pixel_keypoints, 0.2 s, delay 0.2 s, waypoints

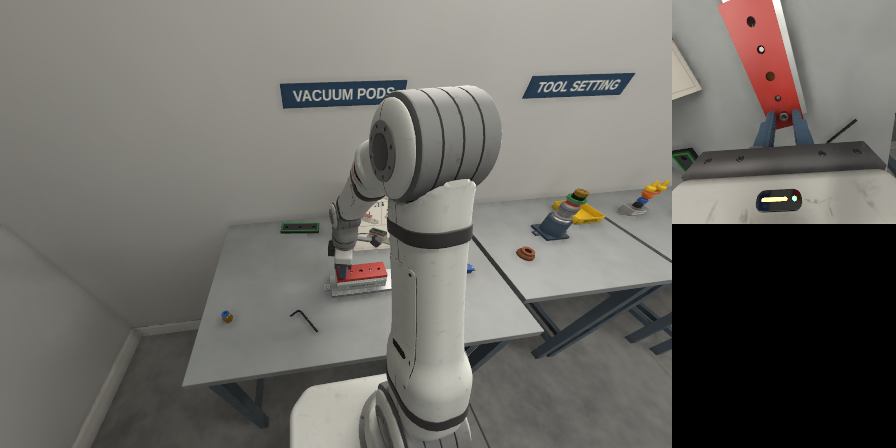R 22 143 741, -1 75 66, -7 66 -75, 24. Base. Camera 691, 0 -75 -67

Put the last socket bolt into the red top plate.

R511519480509552482509569481 B500500500
